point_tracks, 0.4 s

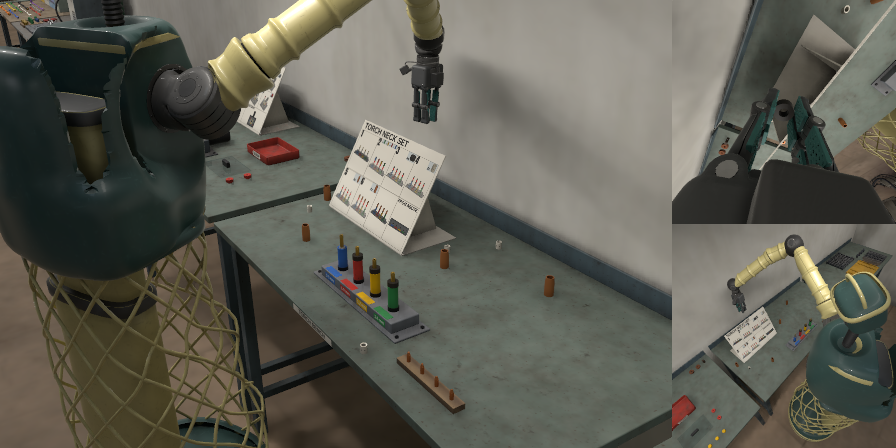R 260 -317 2110, 0 92 39, -73 27 -62, 24. Base. Camera 957, -5 -90 -43
0: (426.2, 73.0, 2.063)
1: (429.3, 112.9, 2.124)
2: (419.3, 115.5, 2.096)
base: (0.000, 0.000, 0.000)

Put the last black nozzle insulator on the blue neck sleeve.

0: (404.1, 73.9, 2.054)
1: (405.4, 113.9, 2.115)
2: (400.3, 116.6, 2.087)
